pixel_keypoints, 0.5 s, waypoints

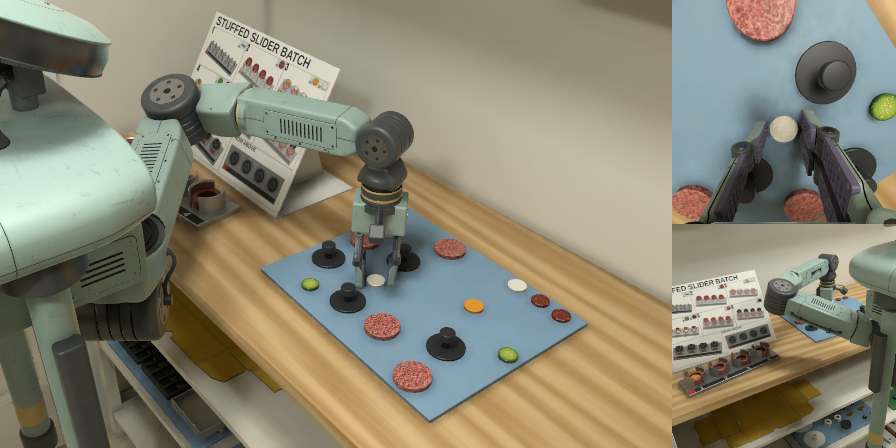R 66 82 1222, -2 84 55, -99 -9 9, 36. Base. Camera 757, 2 -84 -54

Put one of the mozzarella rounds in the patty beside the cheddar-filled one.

R543465492554560493524556491 B500500500
